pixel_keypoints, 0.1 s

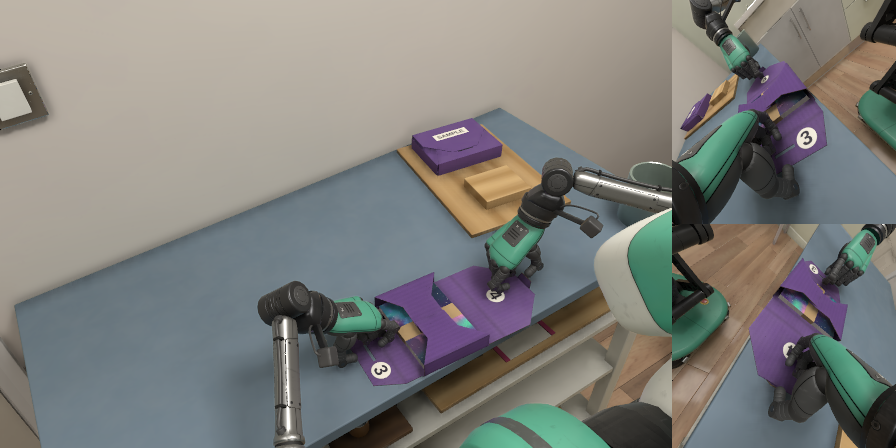R 335 110 1079, 26 67 70, -86 48 -14, 21, tips 17 21 107, 17 70 108, 6 44 74, -10 40 66, -22 39 59. L 56 222 996, 17 72 68, -89 41 -21, 25, tips 16 -19 106, 17 -74 107, 6 -44 75, -10 -40 66, -22 -39 60. Base. Camera 822, -8 -75 -66

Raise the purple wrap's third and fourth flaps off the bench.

R671530501681585500667599501t499507498i500500499m500500500r501500500l500500500 L523628503522699503543684502t500497499i500501500m500500500r500500500l500500500 B500500501
